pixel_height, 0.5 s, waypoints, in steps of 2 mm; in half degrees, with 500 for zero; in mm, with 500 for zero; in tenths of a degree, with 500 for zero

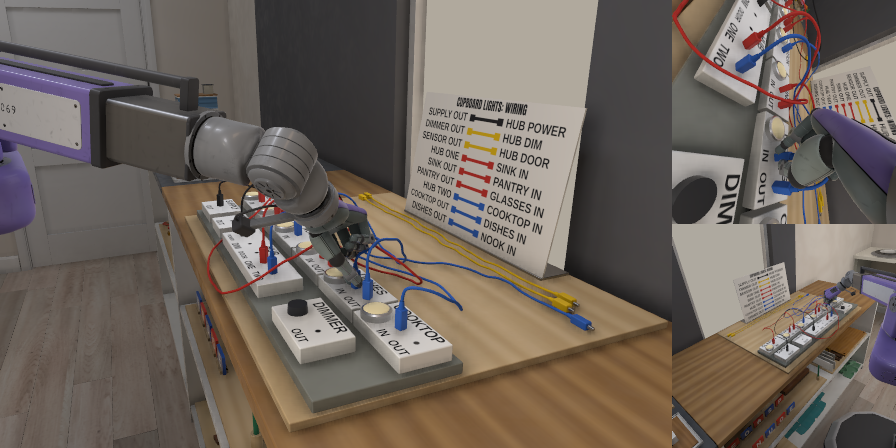R 19 306 708, 41 91 -5, 13 -1 99, 0, tips 7 42 120, 21 58 122, 7 33 70, -8 29 64, -17 31 57. Base. Camera 1212, 0 30 95, 100 1 0

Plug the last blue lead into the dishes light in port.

R353278453499500500509t509486502i493509501m500504517r499502514l500502513 B500500500
